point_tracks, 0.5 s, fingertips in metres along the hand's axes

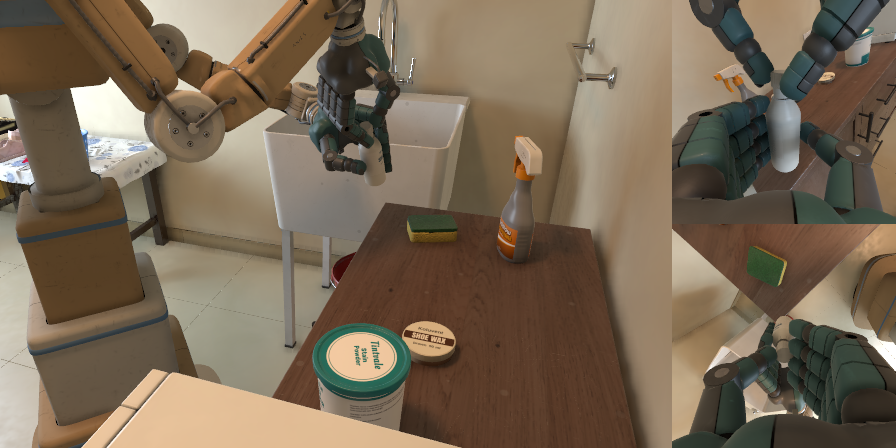R 56 -199 987, 19 66 73, -89 43 -15, 15, tips 0 -24 179, 43 17 183, 14 17 183, -14 17 183, -43 17 183. L 71 -140 1058, 56 58 -59, -81 53 -26, 37, tips 0 33 179, 43 -30 183, 14 -30 183, -14 -30 183, -43 -30 183. Camera 523, -1 -88 -47
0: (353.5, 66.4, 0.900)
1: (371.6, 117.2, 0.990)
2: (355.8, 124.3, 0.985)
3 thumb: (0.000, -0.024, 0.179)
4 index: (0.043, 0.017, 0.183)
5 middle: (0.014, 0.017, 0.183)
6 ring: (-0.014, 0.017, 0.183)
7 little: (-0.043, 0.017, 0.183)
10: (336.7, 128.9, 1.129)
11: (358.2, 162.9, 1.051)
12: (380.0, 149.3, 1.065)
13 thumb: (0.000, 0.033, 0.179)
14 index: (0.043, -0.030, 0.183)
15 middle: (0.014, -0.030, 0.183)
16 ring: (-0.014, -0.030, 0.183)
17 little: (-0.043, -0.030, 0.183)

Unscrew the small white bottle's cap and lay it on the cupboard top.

0: (353.4, 66.3, 0.875)
1: (368.3, 122.8, 0.959)
2: (358.6, 126.5, 0.956)
3 thumb: (0.000, 0.003, 0.167)
4 index: (0.043, 0.004, 0.178)
5 middle: (0.014, 0.003, 0.177)
6 ring: (-0.014, 0.003, 0.177)
7 little: (-0.043, 0.005, 0.178)
10: (336.8, 128.8, 1.129)
11: (361.2, 161.0, 1.053)
12: (377.3, 151.1, 1.064)
13 thumb: (0.000, 0.005, 0.170)
14 index: (0.043, -0.017, 0.179)
15 middle: (0.014, -0.016, 0.179)
16 ring: (-0.014, -0.016, 0.179)
17 little: (-0.043, -0.016, 0.179)
